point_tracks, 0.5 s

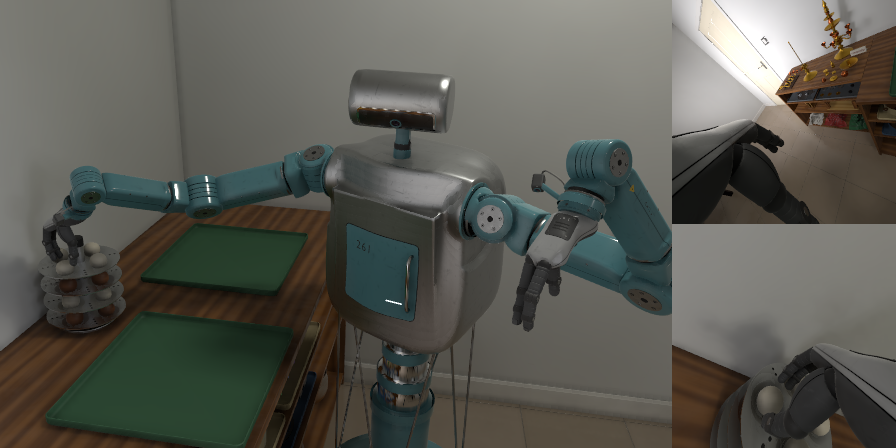R -647 79 1444, -2 92 38, -86 -21 46, 46, tips 15 16 124, 21 77 125, 4 77 125. L 297 116 889, -2 92 38, 65 -28 71, 96, tips 15 12 123, 21 -106 124, 4 -106 125. Base. Camera 841, 2 -92 -38
0: (55.0, 209.3, 1.398)
1: (72.1, 259.7, 1.428)
2: (53.8, 253.2, 1.459)
3: (0.015, 0.016, 0.124)
4: (0.021, 0.077, 0.125)
5: (0.004, 0.077, 0.125)
10: (550.9, 226.4, 0.844)
11: (553.4, 288.0, 0.931)
12: (520.9, 317.3, 0.848)
13: (0.015, 0.012, 0.123)
14: (0.021, -0.106, 0.124)
15: (0.004, -0.106, 0.125)
base: (0.000, 0.000, 0.000)

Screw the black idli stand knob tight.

0: (55.8, 218.2, 1.408)
1: (69.1, 266.8, 1.445)
2: (57.9, 262.6, 1.463)
3: (0.016, 0.025, 0.123)
4: (0.021, 0.070, 0.124)
5: (0.004, 0.071, 0.125)
10: (551.0, 226.4, 0.844)
11: (553.4, 288.0, 0.930)
12: (520.9, 317.3, 0.848)
